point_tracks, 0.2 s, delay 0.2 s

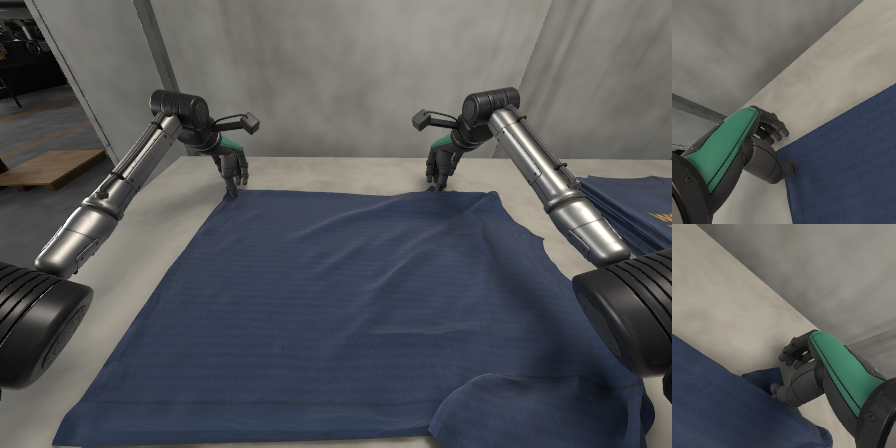R 236 -98 628, 1 79 61, 2 -61 79, 38, tips 15 20 124, 21 73 125, 4 73 125, -12 73 122, -27 75 109. L -230 -90 621, 0 79 61, -2 61 -79, 41, tips 15 -19 124, 21 -75 125, 4 -75 125, -12 -75 122, -27 -78 109. Base. Head 0 18. Camera 332, 0 -79 -61
0: (447.2, 131.0, 0.555)
1: (438.0, 188.0, 0.605)
2: (431.2, 176.1, 0.651)
3: (0.015, 0.020, 0.124)
4: (0.021, 0.073, 0.125)
5: (0.004, 0.073, 0.125)
6: (-0.012, 0.073, 0.122)
7: (-0.027, 0.075, 0.109)
10: (224.3, 133.4, 0.548)
11: (232.8, 191.3, 0.597)
12: (241.1, 178.4, 0.645)
13: (0.015, -0.019, 0.124)
14: (0.021, -0.075, 0.125)
15: (0.004, -0.075, 0.125)
16: (-0.012, -0.075, 0.122)
17: (-0.027, -0.078, 0.109)
base: (0.000, 0.000, 0.000)
head: (-0.002, 0.313)

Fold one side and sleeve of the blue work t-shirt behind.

0: (447.2, 132.1, 0.556)
1: (438.0, 189.0, 0.606)
2: (431.2, 177.1, 0.652)
7: (-0.028, 0.075, 0.109)
10: (224.2, 134.3, 0.549)
11: (232.8, 192.0, 0.597)
12: (241.0, 179.1, 0.646)
13: (0.015, -0.018, 0.124)
